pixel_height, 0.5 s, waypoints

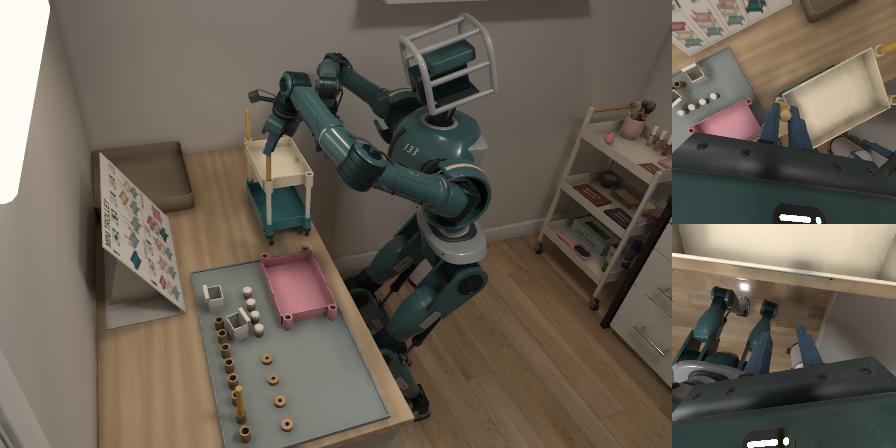R 14 826 1430, -1 100 0, -65 0 76, 34. L -131 715 1231, -32 94 12, 33 -1 95, 13. Base. Camera 1049, 4 61 79, 100 -7 0

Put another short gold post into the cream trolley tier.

R322150223 L268151323500500500487 B500500500
